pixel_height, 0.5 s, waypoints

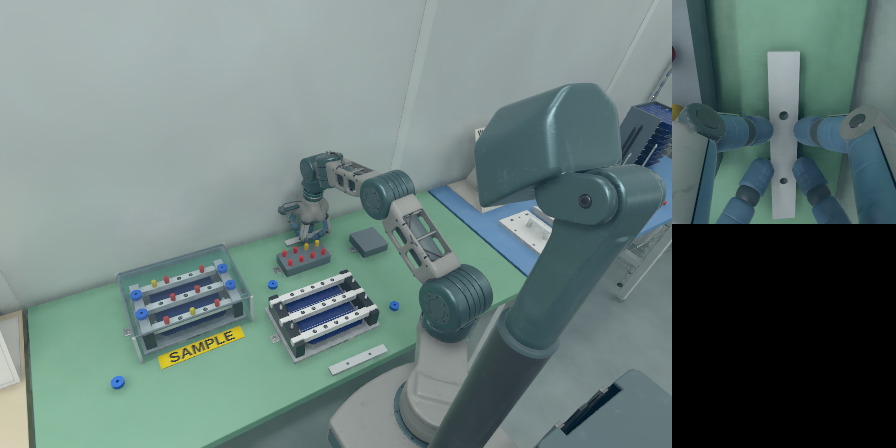R -2 902 1013, -4 100 6, 24 -5 97, 30, tips 0 -25 156, 24 0 157, 0 24 156, -26 0 156. Base. Camera 921, 6 64 76, 100 -10 0

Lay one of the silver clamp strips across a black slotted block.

R321230018500500500485t500504499i493499497m500498499r506499498 B500500500
